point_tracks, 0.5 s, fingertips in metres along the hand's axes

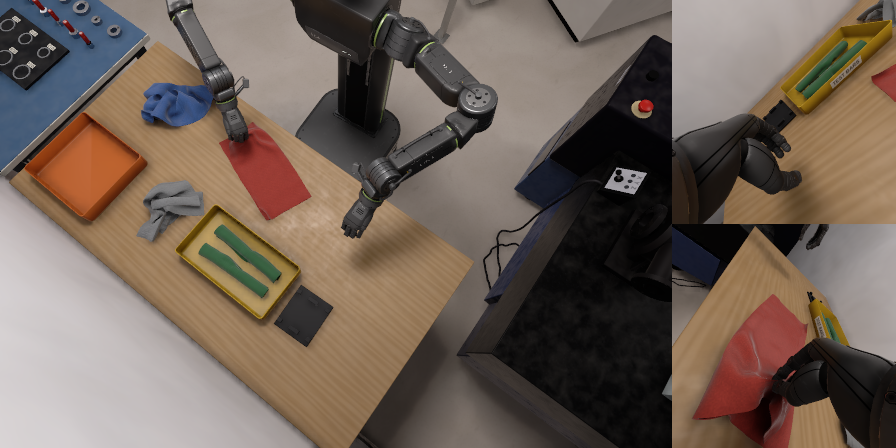R -300 -284 1356, -6 31 95, 42 87 -26, 0, tips 14 36 103, 19 46 106, 2 39 104, -11 39 103, -23 40 91. L 47 -2 1173, 0 28 96, 62 -75 22, 27, tips 13 -20 104, 17 -59 106, 3 -59 105, -11 -59 102, -23 -61 92. Base. Camera 2095, 0 -28 -96
0: (236.3, 114.7, 1.242)
1: (241.3, 132.8, 1.358)
2: (243.6, 137.8, 1.353)
3 thumb: (0.014, 0.036, 0.103)
4 index: (0.019, 0.046, 0.106)
5 middle: (0.002, 0.039, 0.104)
6 ring: (-0.011, 0.039, 0.103)
7 little: (-0.023, 0.040, 0.091)
10: (353.5, 208.6, 1.058)
11: (356.8, 215.9, 1.178)
12: (346.6, 228.5, 1.168)
13 thumb: (0.013, -0.020, 0.104)
14 index: (0.017, -0.059, 0.106)
15 middle: (0.003, -0.059, 0.105)
16 ring: (-0.011, -0.059, 0.102)
17 little: (-0.023, -0.061, 0.092)
base: (0.000, 0.000, 0.000)

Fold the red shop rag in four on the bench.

0: (232.9, 114.1, 1.261)
1: (240.2, 131.3, 1.378)
2: (242.3, 136.3, 1.373)
3 thumb: (0.018, 0.070, 0.082)
4 index: (0.015, 0.020, 0.093)
5 middle: (0.004, 0.032, 0.100)
10: (353.5, 208.5, 1.058)
11: (356.9, 215.9, 1.178)
12: (346.6, 228.5, 1.168)
13 thumb: (0.013, -0.019, 0.104)
